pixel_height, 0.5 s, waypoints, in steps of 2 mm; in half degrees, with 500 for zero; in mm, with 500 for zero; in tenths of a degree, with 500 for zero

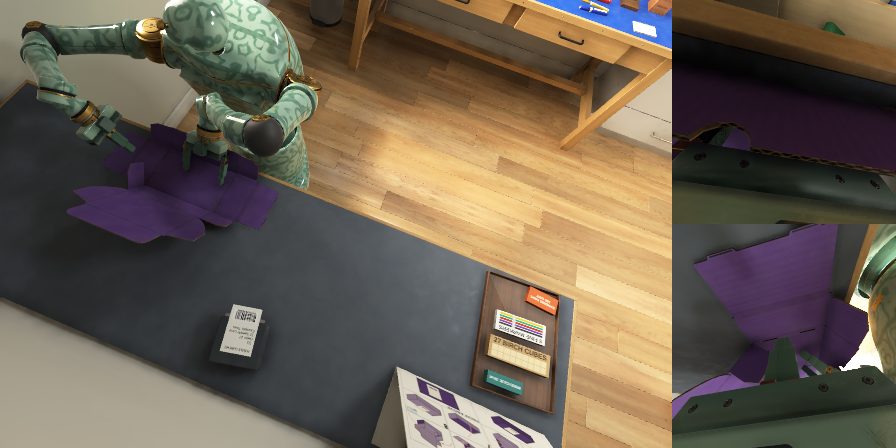R -527 912 603, 49 86 -16, 36 -3 93, 0. L -318 961 556, -22 80 -56, 93 0 -38, 110. Base. Camera 1780, 10 92 38, 99 -10 0

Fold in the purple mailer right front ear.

R148119419533499488500 L203175405501498497501 B500500500
